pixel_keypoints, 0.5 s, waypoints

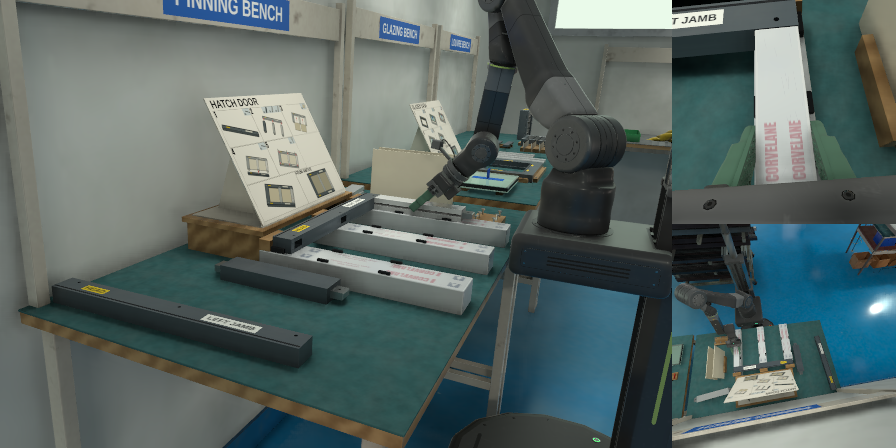R 219 -53 1480, -65 59 49, 44 -23 87, 45. Base. Camera 1202, 4 -96 -28

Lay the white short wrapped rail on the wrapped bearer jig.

R612427502573474494584464509 B500500500
